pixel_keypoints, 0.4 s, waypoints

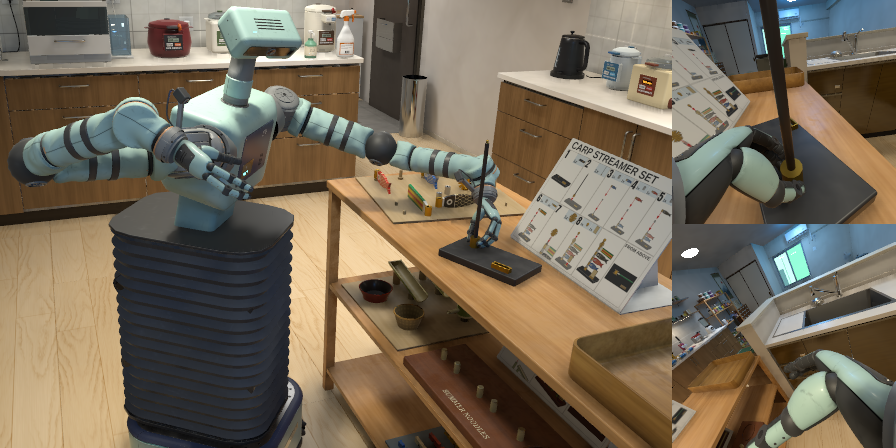R -163 -84 1187, 84 26 48, 28 57 -78, 81, tips 13 -10 103, 18 89 104, 3 90 105. L 350 41 1717, -49 87 -5, -64 -32 70, 20, tips 14 -22 105, 21 -55 106, 5 -55 105. Base. Camera 732, 3 -92 -39

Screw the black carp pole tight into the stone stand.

R340393501 L649456511629520498648525505t500502499i500496500m500496500 B500500500
